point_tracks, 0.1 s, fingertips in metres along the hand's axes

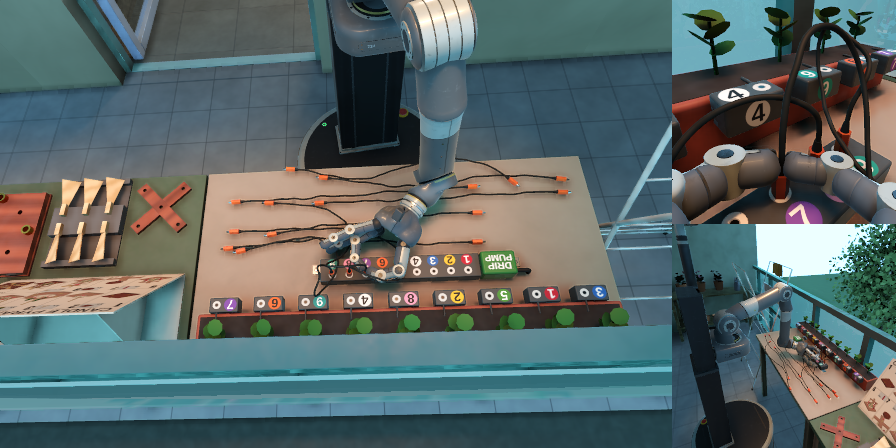R 62 109 992, -61 79 -9, -77 -56 32, 0, tips 0 -15 156, 30 103 172, 0 9 159, -30 104 172. Base. Camera 1009, -7 -41 -91
0: (394.0, 229.4, 1.003)
1: (366.0, 273.6, 0.989)
2: (358.9, 268.2, 0.995)
3 thumb: (0.000, -0.015, 0.156)
4 index: (0.030, 0.103, 0.172)
5 middle: (0.000, 0.009, 0.159)
6 ring: (-0.030, 0.104, 0.172)
base: (0.000, 0.000, 0.000)

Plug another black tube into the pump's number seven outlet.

0: (393.8, 230.3, 1.015)
1: (365.8, 273.8, 1.001)
2: (359.0, 268.6, 1.007)
3 thumb: (0.000, 0.001, 0.147)
4 index: (0.030, 0.096, 0.176)
5 middle: (0.000, -0.016, 0.141)
6 ring: (-0.030, 0.097, 0.176)
